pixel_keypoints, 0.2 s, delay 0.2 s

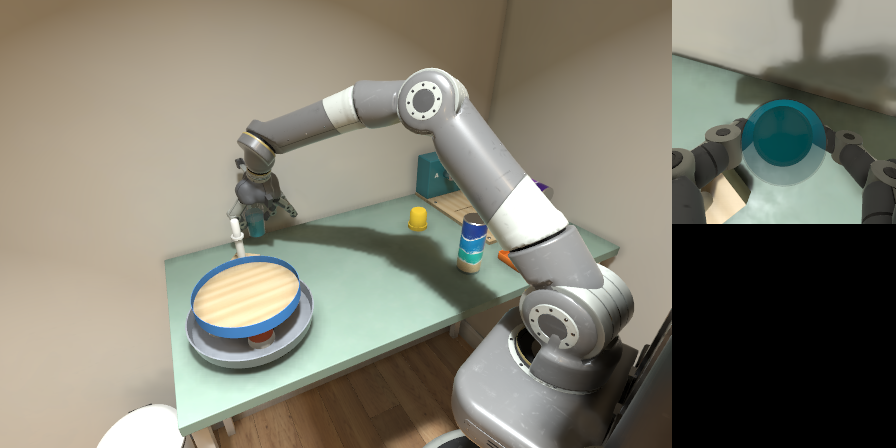R -228 -15 1050, -21 61 77, 80 -35 49, 48, tips 0 -38 176, 30 108 170, 0 33 178, -30 108 170. Base. Camera 614, -5 -85 -52

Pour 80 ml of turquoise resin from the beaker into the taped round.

R419406423410462433429454425t500504499i500493504m500494499r500494503 B500500500
